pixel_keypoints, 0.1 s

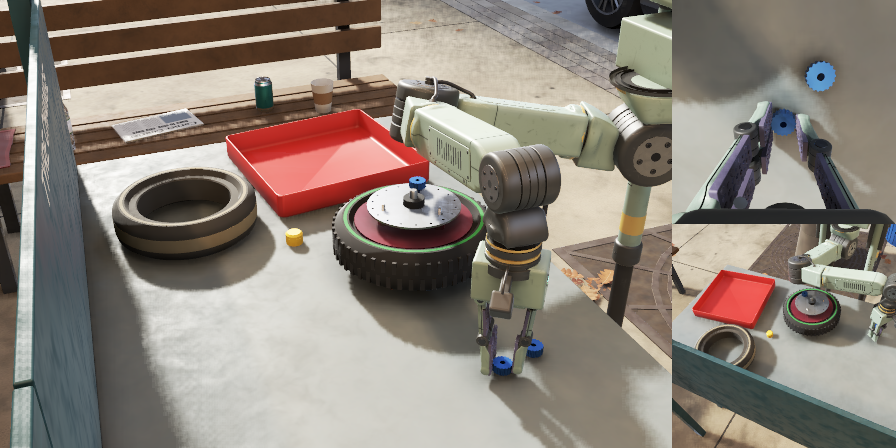R 209 164 995, 4 87 49, 94 13 -30, 23. Camera 1547, -4 -87 -49

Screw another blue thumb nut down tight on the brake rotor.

R672560494657680491674684498
